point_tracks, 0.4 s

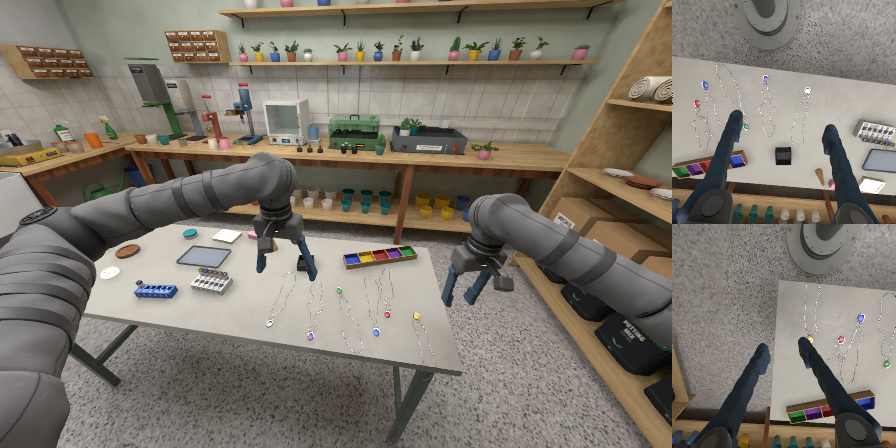R 316 190 578, 0 83 56, -99 6 -9, 46. L -125 117 569, 0 83 56, -98 -11 16, 124. Camera 625, 0 -83 -56
0: (473.8, 262.8, 0.511)
1: (469.7, 295.7, 0.581)
2: (445.6, 297.9, 0.575)
10: (279.2, 231.0, 0.502)
11: (259.5, 265.2, 0.580)
12: (313.2, 273.3, 0.557)

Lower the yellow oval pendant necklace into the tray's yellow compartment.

0: (457.5, 268.2, 0.536)
1: (449.4, 296.7, 0.612)
2: (437.6, 303.4, 0.594)
10: (279.2, 231.0, 0.502)
11: (259.5, 265.2, 0.581)
12: (313.2, 273.2, 0.557)
